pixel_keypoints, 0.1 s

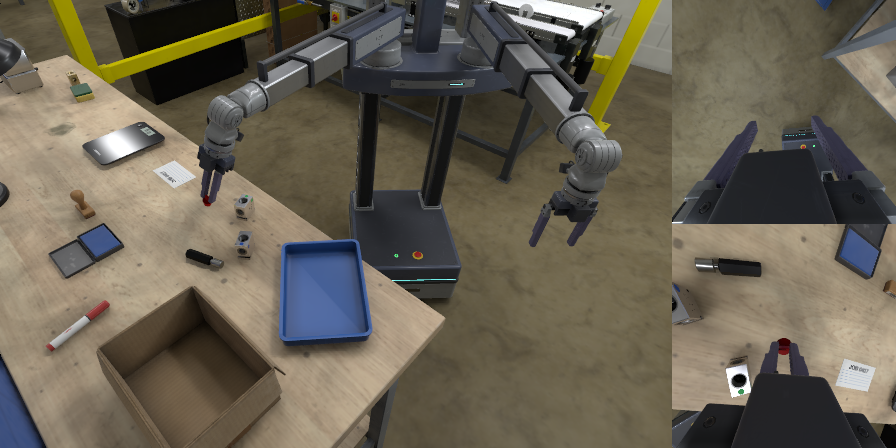R -329 -74 1052, -35 73 59, -83 -53 17, 15. L 509 40 958, 0 72 69, -100 2 -2, 80. Camera 1663, 0 -72 -69

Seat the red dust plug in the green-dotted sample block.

R405394506396452507389446502 L735466500693524500735523500
